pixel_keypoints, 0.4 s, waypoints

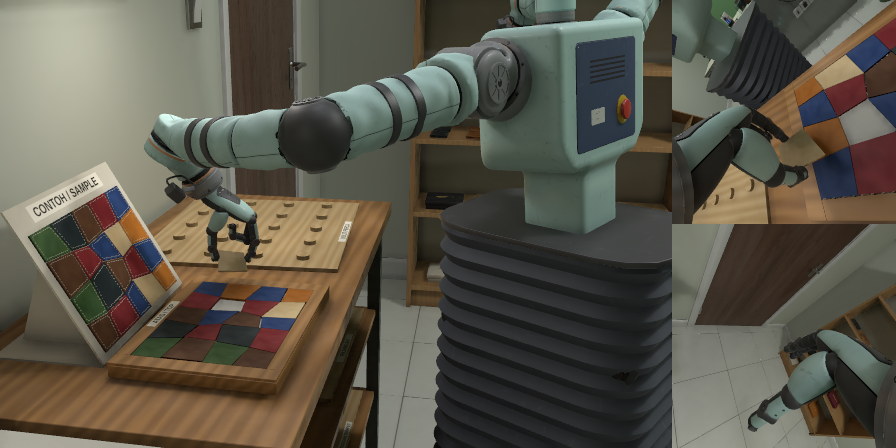R 374 -344 1780, 0 95 30, -39 -28 88, 81, tips 13 -10 103, 18 89 104, 3 90 105. L -163 49 1208, -12 92 36, -97 -3 -23, 24, tips 13 -13 104, 13 -63 106, 6 -37 54. Base. Camera 486, 0 -95 -30

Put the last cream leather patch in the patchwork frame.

R661201500670283500645276500 L395474451382580461401584450t500492499i501507499m500500501 B500500500
